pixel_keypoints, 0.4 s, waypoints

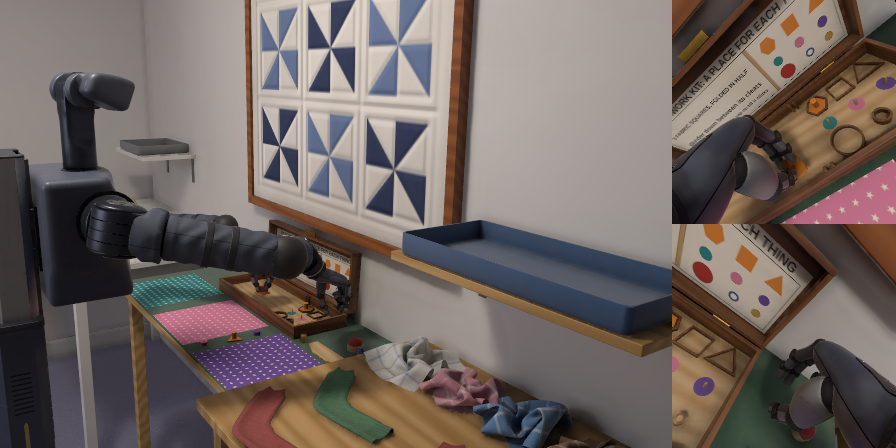R -7 230 1744, 6 96 27, 83 -19 52, 27, tips 15 26 125, 23 68 125, 6 68 125, -10 40 66, -21 39 60. L -223 190 1933, -1 97 23, -85 11 -52, 4, tips 16 -36 124, 24 -56 125, 6 -54 125, -10 -43 56, -22 -42 51. Base. Camera 705, 1 -97 -23

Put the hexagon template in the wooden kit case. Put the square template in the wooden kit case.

R506572474501638475517630475t500500500i500500500m500500500r500500500l500500500 L443539485441598487445597484t500490498i499505498m500505497r500500500l501500500 B500500500
